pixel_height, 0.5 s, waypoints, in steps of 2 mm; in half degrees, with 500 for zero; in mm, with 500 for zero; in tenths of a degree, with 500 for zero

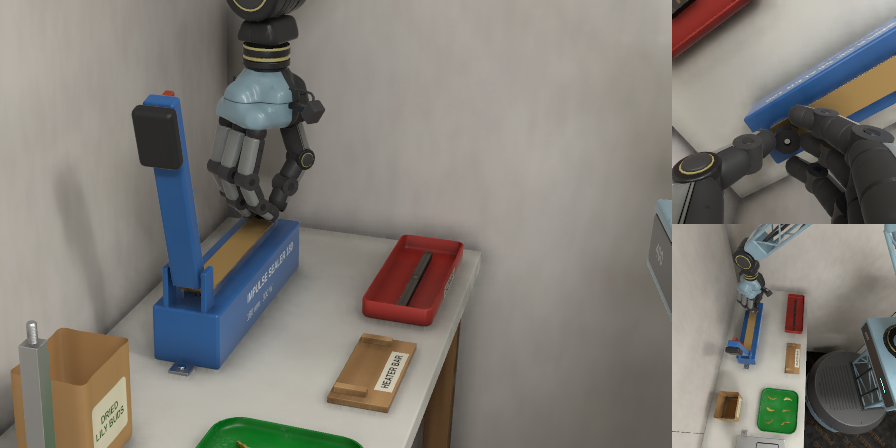R -76 498 1319, 0 100 -1, -77 0 -64, 24, tips 0 -21 175, 30 13 176, 0 26 179, -30 14 176. Base. Camera 1428, 1 37 93, 100 -3 0

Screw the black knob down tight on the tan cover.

R264198465500615499485t500510497i500499500m500484496r500500500 B500500500
